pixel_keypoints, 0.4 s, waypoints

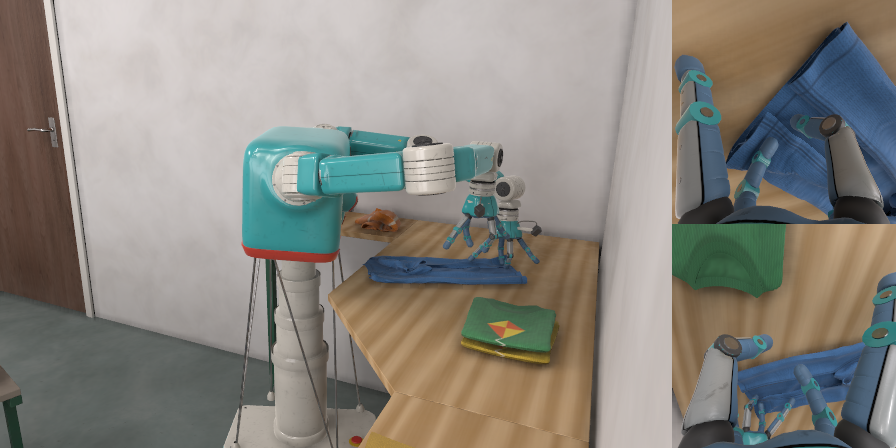R 340 51 1324, -1 96 27, -48 -24 85, 35, tips 0 -24 123, 96 0 108, 0 24 123, -93 0 111. L 477 111 1561, -1 98 18, 0 18 -98, 23, tips 0 18 123, 90 0 114, 0 -18 123, -96 0 109. Base. Camera 564, 0 -96 -28

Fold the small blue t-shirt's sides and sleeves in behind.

R643457500649536498631524502t500500500i500500501m500500500r497500498 L671494488670561485665554491t500503500i503500497m500497500r501500500 B500500500
